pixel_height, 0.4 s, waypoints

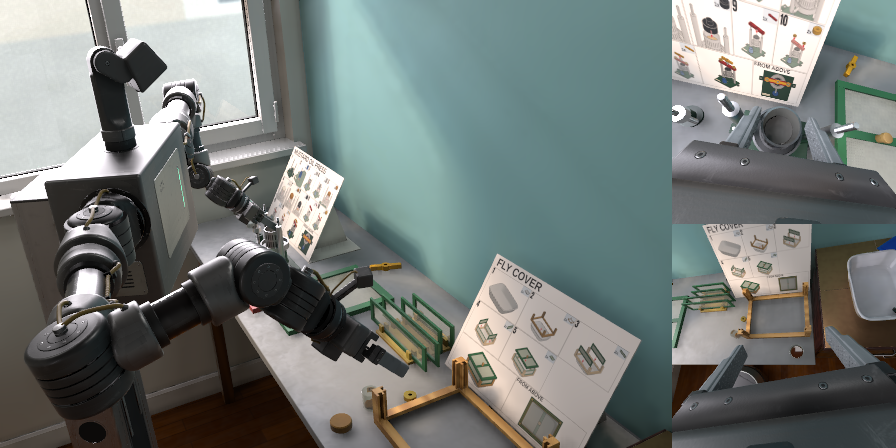R 16 619 875, 54 74 39, 58 0 -82, 110. L -268 852 1930, 64 70 30, 43 0 -90, 62. Base. Camera 1002, -3 41 91, 100 7 0

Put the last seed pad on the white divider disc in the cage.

R375350384500499500500 L262225157500500500508 B500500500
